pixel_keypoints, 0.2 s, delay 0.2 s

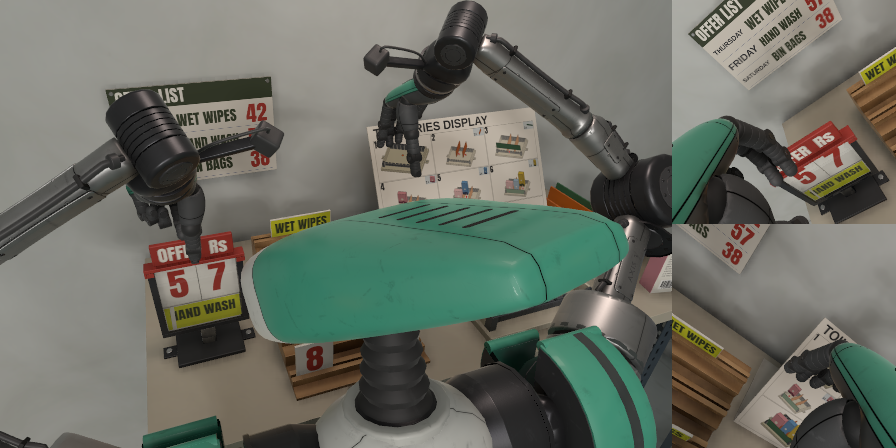R 100 -111 746, -1 85 53, -32 -50 80, 96, tips 15 -12 123, 21 106 124, 4 106 125, -13 107 122, -28 104 102. L -182 20 592, -2 79 61, 37 57 -73, 34, tips 14 -22 125, 24 -71 125, 6 -71 126, -10 -41 65, -21 -39 58. Base. Camera 598, 1 -85 -53

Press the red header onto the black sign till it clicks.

R568280500578417501547375500 L339406443361559443354516453t500500500i500500500r500501501l501500501 B500500500
